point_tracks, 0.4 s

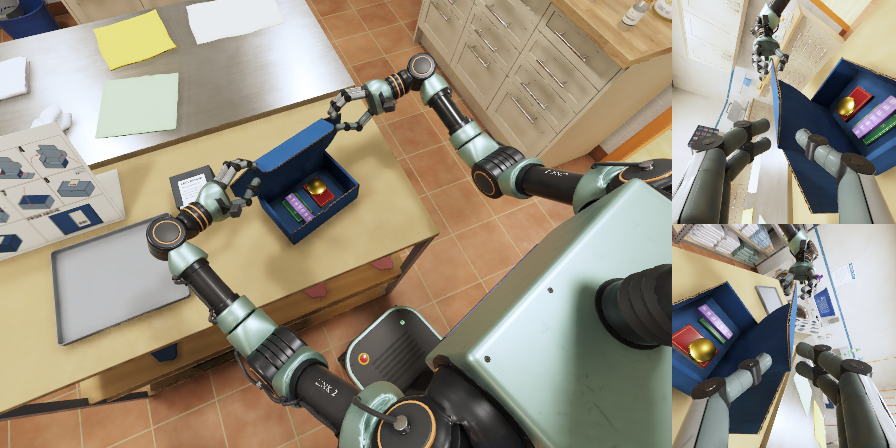R 5 -267 835, -88 48 6, -36 -57 -74, 26, tips 0 -22 146, 12 21 147, -12 20 146. L -197 -114 763, 54 -61 57, 14 74 66, 27, tips 0 22 146, 12 -23 146, -12 -22 147. Base. Camera 1780, 2 -41 -91
0: (378.4, 94.6, 0.828)
1: (340.0, 125.3, 0.852)
2: (333.6, 110.9, 0.819)
3: (0.000, -0.022, 0.146)
4: (0.012, 0.021, 0.147)
5: (-0.012, 0.020, 0.146)
10: (211.7, 203.9, 0.695)
11: (253.9, 182.4, 0.779)
12: (247.6, 165.5, 0.748)
13: (0.000, 0.022, 0.146)
14: (0.012, -0.023, 0.146)
15: (-0.012, -0.022, 0.147)
base: (0.000, 0.000, 0.000)

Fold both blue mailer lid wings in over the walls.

0: (382.1, 77.1, 0.809)
1: (349.6, 116.0, 0.858)
2: (338.5, 101.4, 0.842)
3: (0.000, -0.023, 0.146)
4: (0.012, 0.022, 0.147)
5: (-0.012, 0.021, 0.146)
10: (193.9, 197.3, 0.664)
11: (239.5, 188.4, 0.764)
12: (230.7, 169.9, 0.753)
14: (0.012, -0.022, 0.146)
15: (-0.012, -0.021, 0.146)
